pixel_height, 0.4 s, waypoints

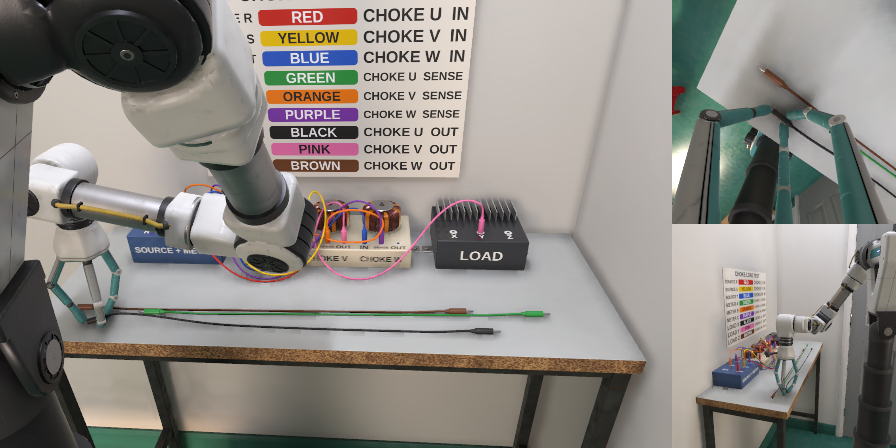R -453 604 732, -7 100 0, 100 7 4, 21, tips 0 -28 199, 9 5 199, -10 6 199. Base. Camera 616, -2 50 87, 100 3 0

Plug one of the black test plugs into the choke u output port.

R099316015499500523501t500499501i503501502m501499502 B500500500
